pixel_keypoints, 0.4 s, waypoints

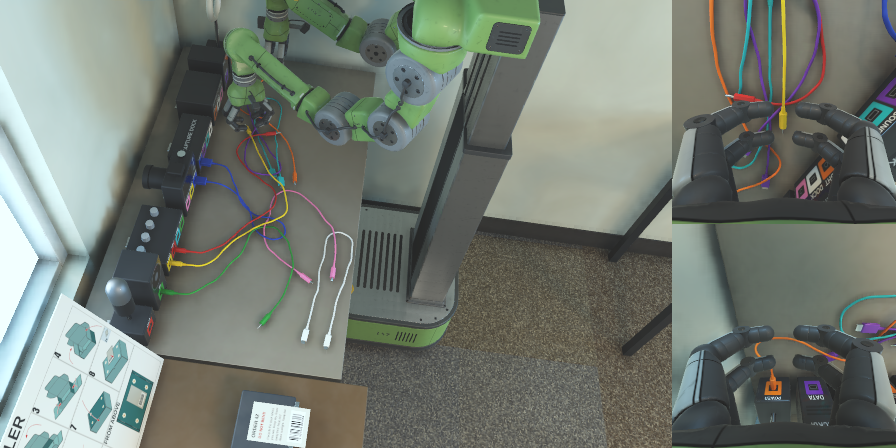R -171 -478 1839, -8 56 82, -11 82 -57, 18, tips 19 -17 131, 18 17 130, -18 17 131, -18 -18 130. L -234 -267 1719, -3 65 76, -93 27 -26, 21, tips 18 18 131, 18 -18 130, -18 -18 131, -18 18 131. Base. Camera 1337, 8 -56 -82

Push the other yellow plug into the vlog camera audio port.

R440201500441246499439257501t500499500i500500500m500500500r500499500 L410312525405370520422364521t500500500i500500500m500500500r500500500 B500500500
